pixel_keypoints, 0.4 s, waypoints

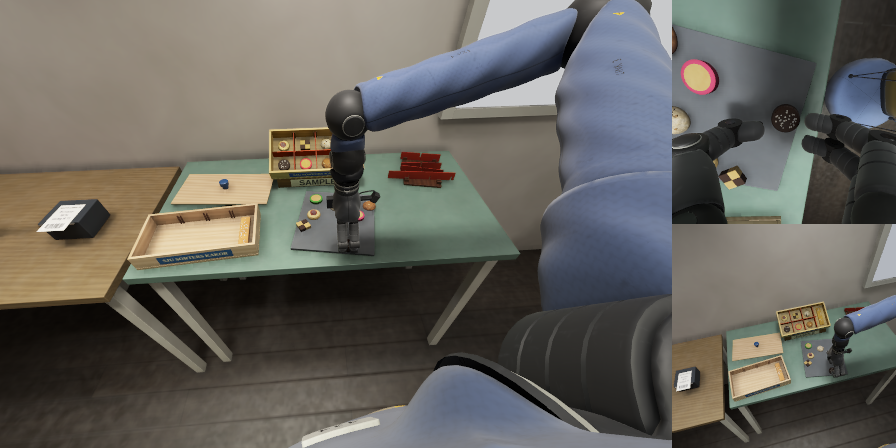R 27 37 770, 1 69 72, 8 72 -69, 46, tips 0 -35 159, 15 33 160, -15 33 160. Base. Camera 630, 0 -69 -72

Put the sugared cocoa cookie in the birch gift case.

R509488537507516536510545530t500500500i500500500m500500500 B500500500
